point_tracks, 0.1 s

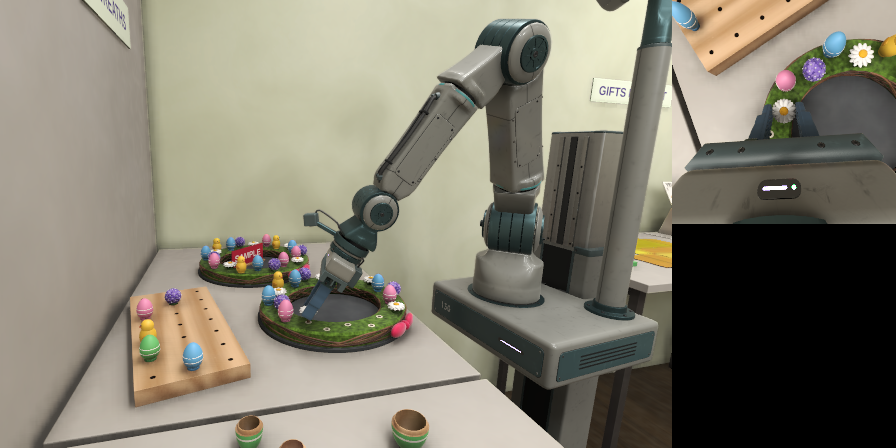R -48 157 724, -53 83 17, 0 -20 98, 33. Base. Camera 358, 3 -98 -19
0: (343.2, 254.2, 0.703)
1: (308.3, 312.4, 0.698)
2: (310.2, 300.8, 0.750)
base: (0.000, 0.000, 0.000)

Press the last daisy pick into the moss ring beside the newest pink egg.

0: (343.2, 255.8, 0.704)
1: (308.6, 312.5, 0.704)
2: (310.0, 303.7, 0.744)
